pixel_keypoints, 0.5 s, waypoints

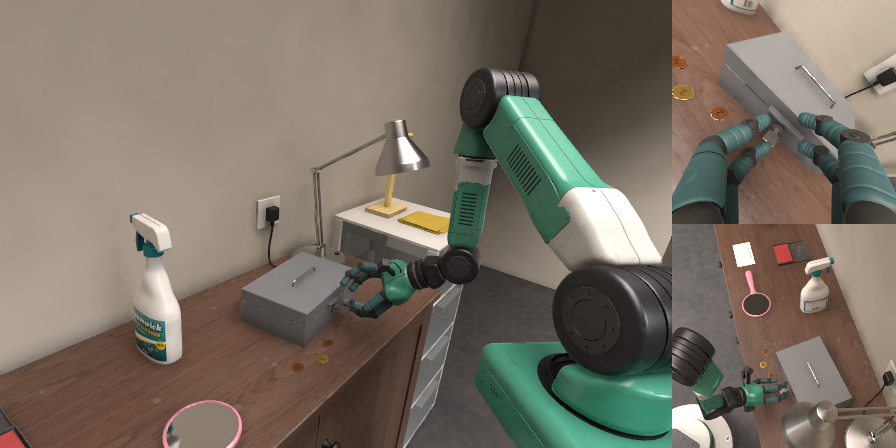R 34 158 893, -84 33 44, -3 -83 56, 30, tips 18 -22 147, 18 24 147, -18 24 147, -18 -24 147. Camera 534, 10 -93 -34

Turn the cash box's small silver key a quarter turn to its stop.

R567592511518622501519618490t500512497i500485496m500485496r500515496
